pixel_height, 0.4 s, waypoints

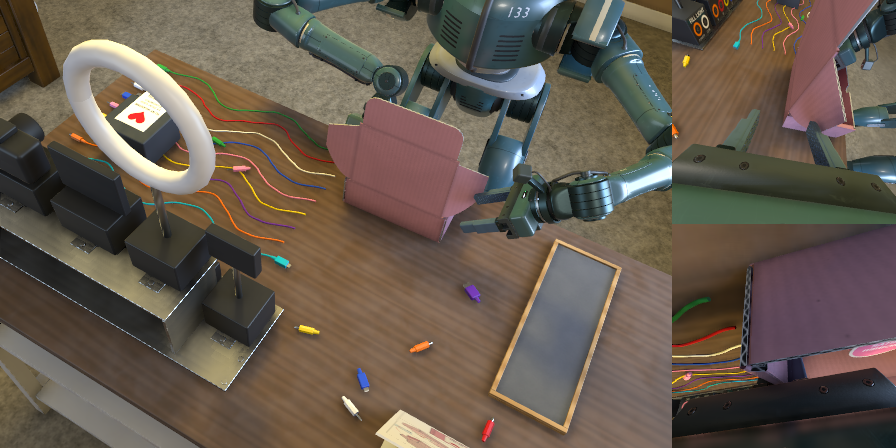R 103 978 886, -27 82 -51, 89 0 -46, 9. L 303 866 709, -68 65 34, 46 1 89, 66. Base. Camera 1007, 5 79 61, 100 -6 0

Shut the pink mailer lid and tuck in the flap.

R355178022500500500498 L463191157500500500501 B500500500
